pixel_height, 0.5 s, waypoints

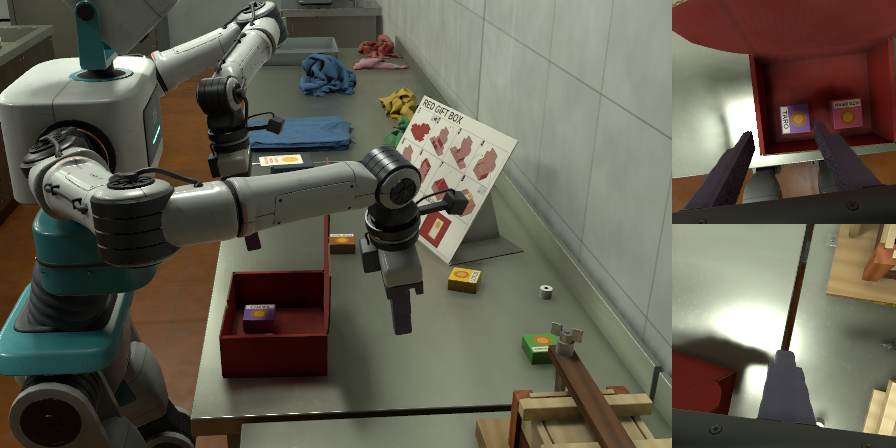R 90 565 948, 11 95 28, 11 27 -96, 0. L -152 569 1274, 17 99 2, 7 0 -100, 72. Base. Camera 750, 0 40 92, 100 1 0

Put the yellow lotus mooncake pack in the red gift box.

R400322186500500500500 L252232182500500500500 B532500505
